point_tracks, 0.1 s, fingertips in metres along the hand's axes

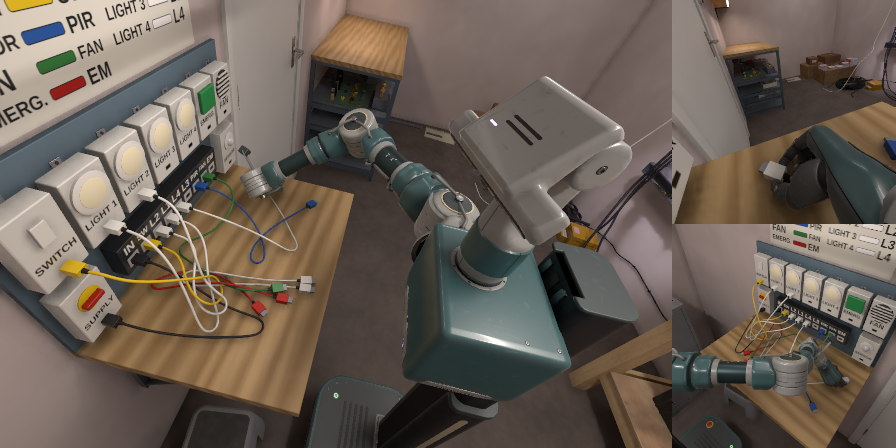R -259 -144 1107, -55 12 83, 74 -39 55, 9, tips 15 30 124, 15 65 125, 6 44 74, -10 40 66, -22 39 59. Base. Camera 738, 15 -69 -71
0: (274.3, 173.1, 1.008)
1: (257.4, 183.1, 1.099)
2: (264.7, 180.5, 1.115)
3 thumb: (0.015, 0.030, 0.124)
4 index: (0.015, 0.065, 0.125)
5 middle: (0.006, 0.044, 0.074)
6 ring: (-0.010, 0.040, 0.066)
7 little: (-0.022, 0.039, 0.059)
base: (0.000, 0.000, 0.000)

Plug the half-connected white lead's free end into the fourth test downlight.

0: (274.3, 173.1, 1.008)
1: (258.6, 182.7, 1.102)
2: (263.5, 180.9, 1.113)
3 thumb: (0.019, 0.066, 0.107)
4 index: (0.021, 0.030, 0.107)
5 middle: (0.006, 0.044, 0.071)
6 ring: (-0.010, 0.040, 0.063)
7 little: (-0.021, 0.039, 0.056)
